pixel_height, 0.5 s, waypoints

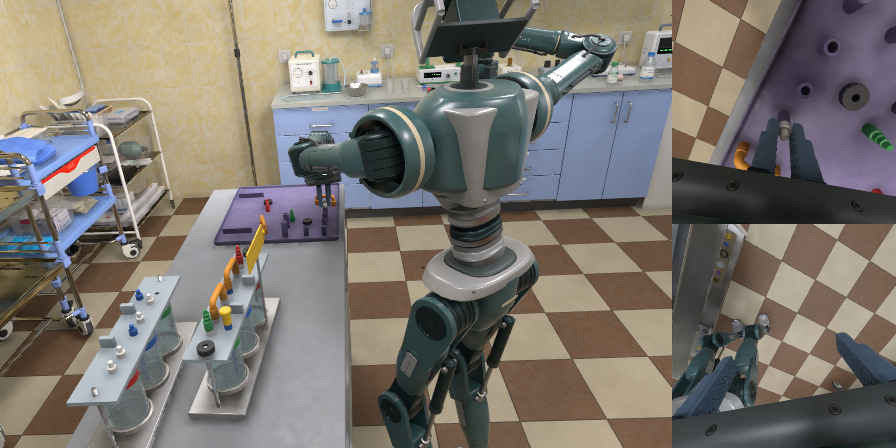R 408 392 1498, 0 100 0, 78 0 63, 110. L -75 682 1471, 0 100 -1, -97 0 -26, 14. Base. Camera 731, -3 46 89, 100 5 0

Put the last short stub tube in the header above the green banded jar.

R477103339 L323196069501500500496 B500500500
